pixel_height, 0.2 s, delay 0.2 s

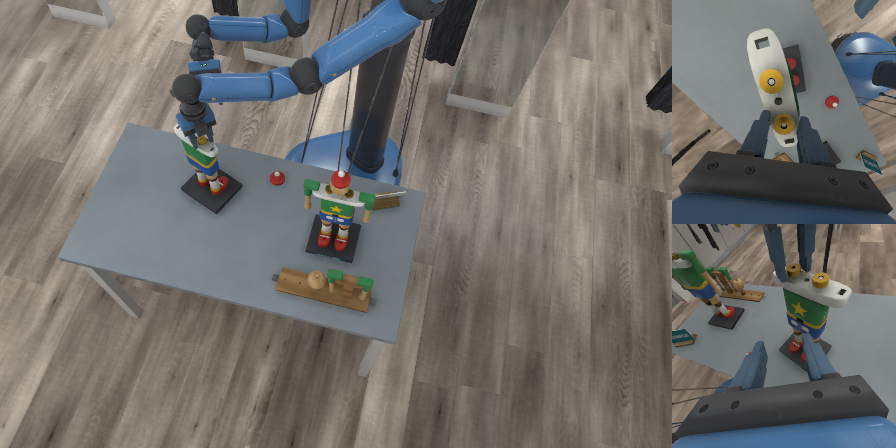R -318 1334 1078, 16 56 -82, -98 0 -19, 50. L -324 1316 923, 0 100 0, 87 0 50, 39. Base. Camera 1637, 5 89 45, 100 -5 0

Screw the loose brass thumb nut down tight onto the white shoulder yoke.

R209101303 L201139321500397500500 B500500500
